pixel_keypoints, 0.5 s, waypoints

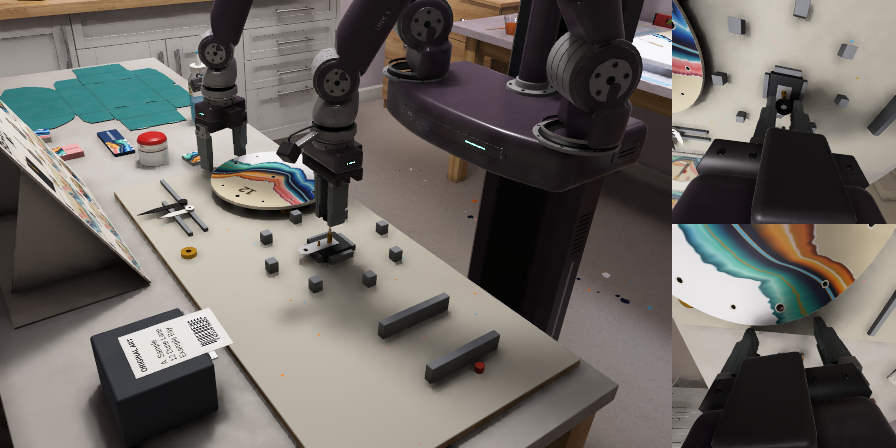R -232 -138 1239, -4 86 51, -62 38 -68, 80. L -9 -18 955, -3 86 51, 56 44 -70, 23. Base. Camera 562, 3 -86 -51

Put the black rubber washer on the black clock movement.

R384316500 L496389508500499509487484505 B500500500
